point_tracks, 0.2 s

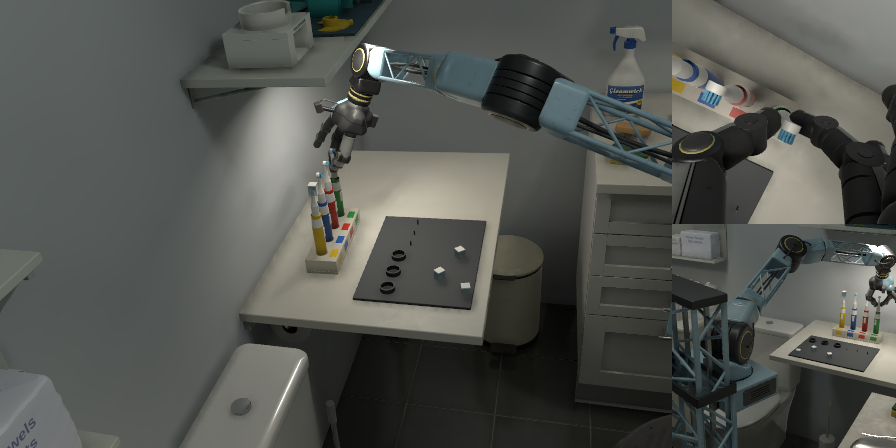R -4 -160 1725, -33 80 51, -15 -58 80, 5, tips 0 -14 175, 30 96 176, 0 14 177, -30 95 176. Base. Camera 1800, -12 -84 -52
0: (349.2, 120.0, 1.665)
1: (334.1, 163.3, 1.715)
2: (332.6, 158.3, 1.735)
3: (0.000, -0.014, 0.175)
4: (0.030, 0.096, 0.176)
5: (0.000, 0.014, 0.177)
6: (-0.030, 0.095, 0.176)
base: (0.000, 0.000, 0.000)

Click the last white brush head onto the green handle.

0: (349.2, 125.7, 1.674)
1: (334.3, 168.3, 1.726)
2: (333.1, 164.4, 1.742)
3: (0.000, 0.010, 0.162)
4: (0.030, 0.095, 0.177)
5: (0.000, -0.026, 0.154)
6: (-0.030, 0.094, 0.176)
